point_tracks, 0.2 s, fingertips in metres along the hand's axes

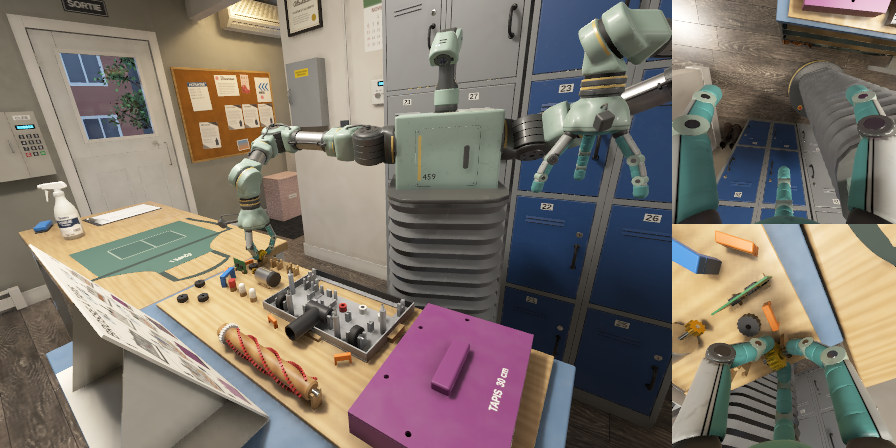R -244 90 985, 8 94 34, 17 -35 92, 23, tips 0 -21 146, 10 6 146, -21 13 146. L 460 -76 578, 8 94 34, -100 6 6, 142, tips 0 82 147, 71 -41 147, -71 -41 147. Base. Camera 445, -7 -94 -34
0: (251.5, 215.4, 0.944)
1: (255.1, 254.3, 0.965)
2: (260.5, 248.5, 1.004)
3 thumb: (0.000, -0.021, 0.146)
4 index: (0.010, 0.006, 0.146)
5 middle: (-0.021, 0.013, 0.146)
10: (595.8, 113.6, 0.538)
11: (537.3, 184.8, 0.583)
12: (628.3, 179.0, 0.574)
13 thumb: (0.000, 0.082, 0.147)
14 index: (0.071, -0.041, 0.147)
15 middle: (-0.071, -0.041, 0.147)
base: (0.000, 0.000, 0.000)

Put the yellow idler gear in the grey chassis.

0: (251.0, 213.4, 0.942)
1: (255.6, 251.4, 0.970)
2: (259.1, 247.6, 0.996)
3 thumb: (0.000, -0.015, 0.144)
4 index: (0.003, 0.002, 0.143)
5 middle: (-0.013, 0.007, 0.143)
